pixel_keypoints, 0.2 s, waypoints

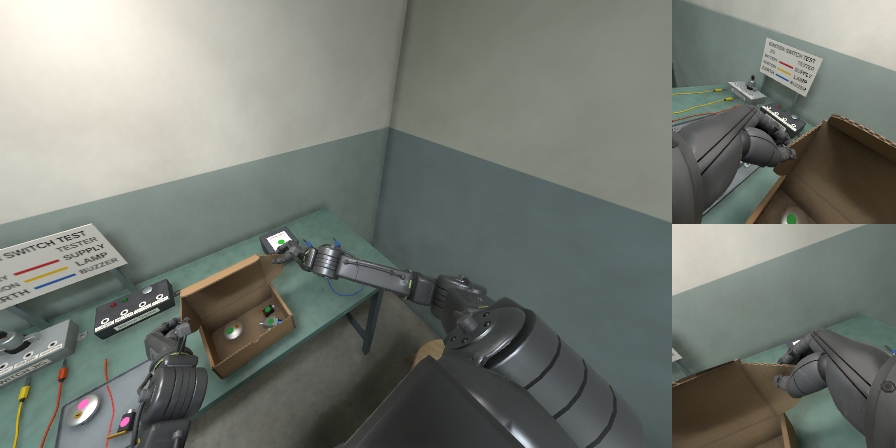R -183 104 663, -85 44 28, -9 -64 76, 0, tips 11 34 103, 18 43 104, 3 45 106, -10 49 102, -23 40 91. L -351 226 515, -4 -15 99, 100 -3 3, 0, tips 14 -35 105, 18 -47 106, 3 -45 105, -10 -45 101, -24 -42 92. Base. Camera 1503, 0 -77 -64

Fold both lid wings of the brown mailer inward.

R469539468434564480436556481t504514495i499490495m501490495r500496499l500501500 L326699521362640515353643512t501478490i499513495m500504498r501499500l500499500 B500500500
